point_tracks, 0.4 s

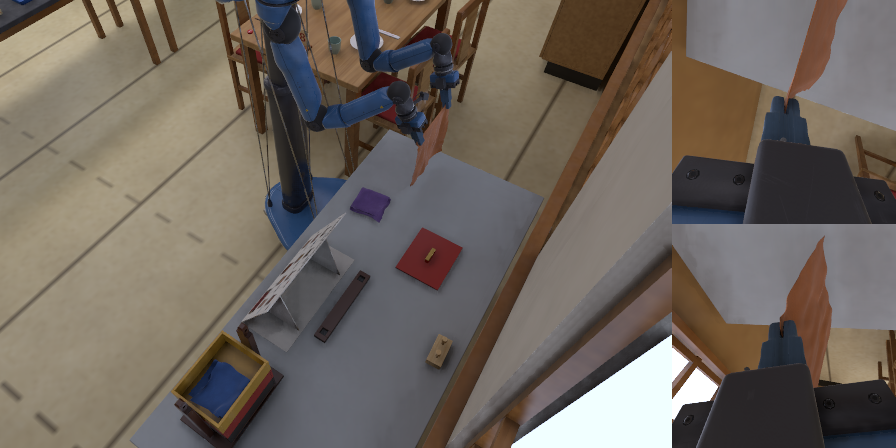R 296 -297 1713, 42 56 71, -73 -26 63, 2. L 417 -448 1816, 21 82 53, -81 -15 56, 2. Base. Camera 1531, 0 -58 -82
0: (407.8, 115.0, 1.628)
1: (421.0, 139.9, 1.706)
2: (415.9, 139.0, 1.720)
10: (443.0, 72.4, 1.752)
11: (443.1, 103.8, 1.822)
12: (448.7, 103.9, 1.810)
base: (0.000, 0.000, 0.000)

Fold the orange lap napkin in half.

0: (407.9, 115.5, 1.629)
1: (420.9, 140.2, 1.708)
2: (415.9, 139.3, 1.721)
10: (443.1, 72.7, 1.753)
11: (442.7, 104.0, 1.824)
12: (449.1, 104.1, 1.810)
